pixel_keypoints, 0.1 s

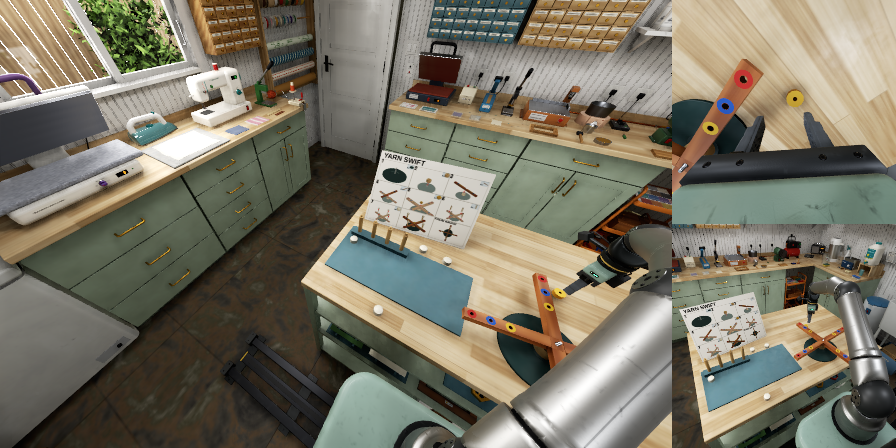R 739 192 688, 0 69 72, 92 -27 26, 56. Base. Camera 728, 0 -69 -73

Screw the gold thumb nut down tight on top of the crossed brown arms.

R766560541728599533739582540 B500500500
